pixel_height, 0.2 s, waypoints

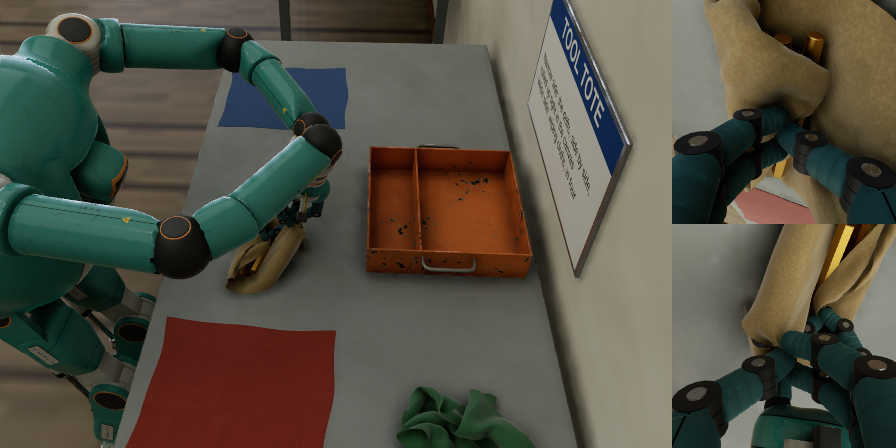R -83 917 921, -24 94 22, -97 -24 -1, 0, tips 0 -2 144, 12 6 146, -12 7 146. L -139 988 948, -39 85 -37, 92 34 -20, 0, tips 0 4 146, 12 -4 147, -12 -4 147. Base. Camera 1022, 0 71 70, 100 0 0

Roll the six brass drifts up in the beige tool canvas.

R294216106500500500501t500526481i500477487m500479488 L268233031500500500501t500469478i500525485m500524486
